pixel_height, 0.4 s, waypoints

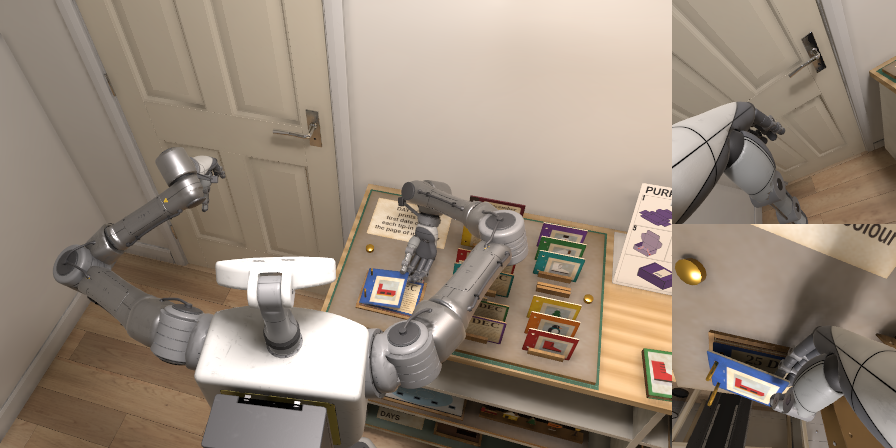R 105 1442 977, -53 16 -84, 30 95 0, 17, tips 16 34 135, 25 67 136, 7 69 136, -11 67 131. L -413 1233 1128, 0 100 0, -15 0 -99, 104, tips 9 10 133, 25 -112 135, 7 -113 135, -11 -113 131. Base. Camera 1523, -5 78 63, 100 6 0

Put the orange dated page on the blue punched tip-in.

R419255133512498498499t500500500i500501500m500500500r500499499 L213189290500500500500 B500500500
